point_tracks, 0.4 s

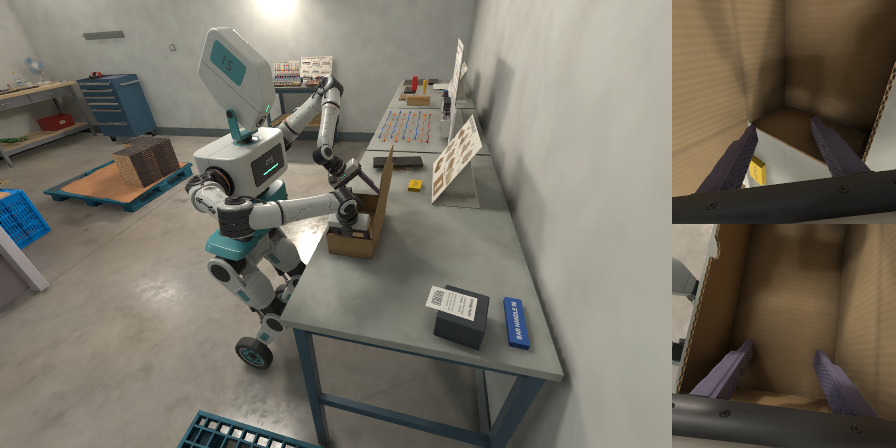R 67 67 1099, 17 52 84, 96 10 -26, 83. L 134 -110 1234, 70 55 45, -71 53 46, 75. Base. Camera 699, -6 -82 -57
0: (349.2, 224.5, 0.999)
1: (339.7, 240.0, 1.113)
2: (367.8, 243.4, 1.086)
10: (347.9, 177.4, 1.180)
11: (359.4, 202.4, 1.256)
12: (377.3, 189.0, 1.212)
base: (0.000, 0.000, 0.000)

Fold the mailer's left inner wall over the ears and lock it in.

0: (348.8, 229.8, 1.008)
1: (339.2, 245.4, 1.120)
2: (367.2, 249.0, 1.094)
10: (348.8, 177.7, 1.185)
11: (360.4, 201.7, 1.265)
12: (378.1, 188.6, 1.220)
